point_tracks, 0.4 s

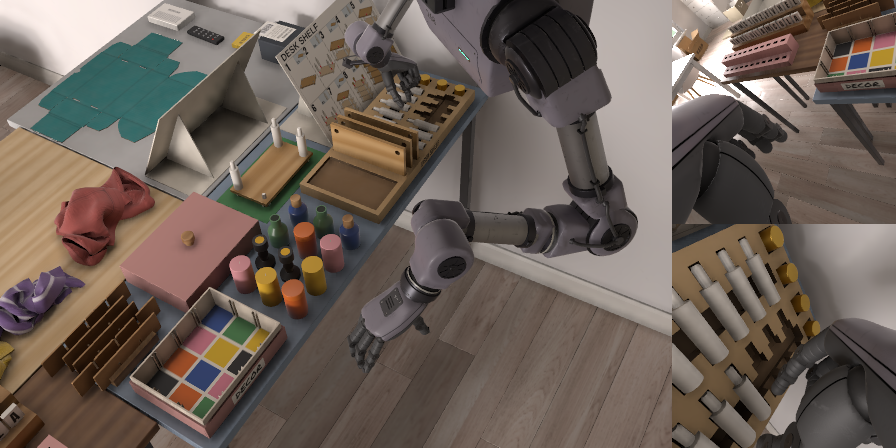R 186 -333 1946, 37 89 27, 58 -45 68, 21, tips 15 21 125, 23 71 126, 5 43 74, -11 40 66, -27 38 60. L 93 194 1232, 18 69 71, 96 -28 3, 96, tips 15 12 123, 26 -105 124, 5 -106 125, -16 -106 122, -40 -102 103. Base. Camera 1377, -9 -66 -75
0: (389.1, 55.7, 1.913)
1: (400.8, 101.0, 1.932)
2: (408.7, 95.9, 1.960)
3: (0.015, 0.021, 0.125)
4: (0.023, 0.071, 0.126)
5: (0.005, 0.043, 0.074)
6: (-0.011, 0.040, 0.066)
7: (-0.027, 0.038, 0.060)
10: (380.6, 294.1, 1.147)
11: (422.7, 328.1, 1.234)
12: (357.0, 347.7, 1.230)
13: (0.015, 0.012, 0.123)
14: (0.026, -0.105, 0.124)
15: (0.005, -0.106, 0.125)
16: (-0.016, -0.106, 0.122)
17: (-0.040, -0.102, 0.103)
base: (0.000, 0.000, 0.000)

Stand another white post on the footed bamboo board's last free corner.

0: (406.8, 73.0, 1.937)
1: (421.8, 116.0, 1.966)
2: (429.4, 108.8, 1.990)
5: (0.005, 0.043, 0.073)
10: (380.6, 294.3, 1.147)
11: (422.8, 328.3, 1.234)
12: (357.1, 347.8, 1.230)
